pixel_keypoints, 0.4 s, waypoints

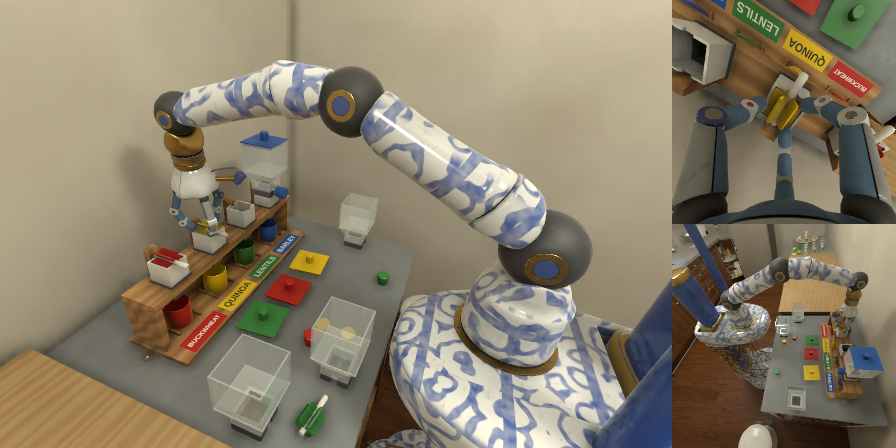R -291 -1 764, -4 78 63, -38 57 -73, 44, tips 0 -31 147, 25 15 146, -25 16 147. Base. Camera 609, 7 -86 -51

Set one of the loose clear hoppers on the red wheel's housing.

R359409461382469469360495461t500501499i501500501m498499501 B500500500
